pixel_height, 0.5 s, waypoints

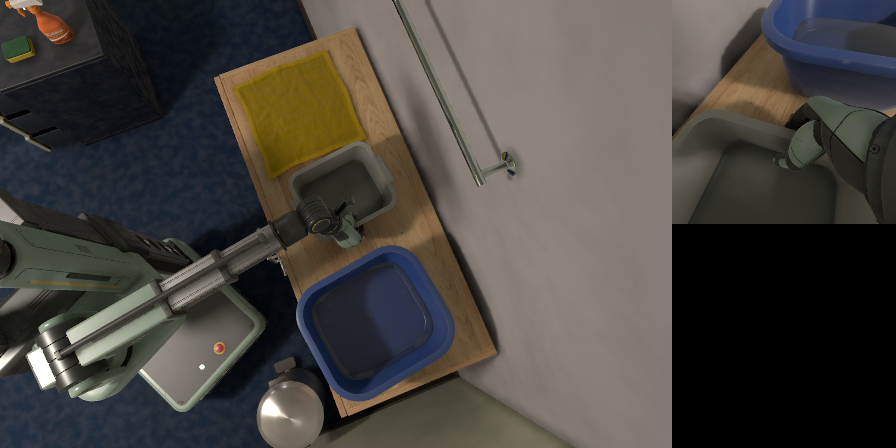R 64 1275 218, 25 83 51, 44 37 -82, 16, tips 15 30 124, 21 62 125, 4 60 126, -12 61 122. Camera 1335, 0 99 16, 100 0 0

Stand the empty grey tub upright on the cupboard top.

R355221060500500500488t500507500i500490500m500500499r500499500
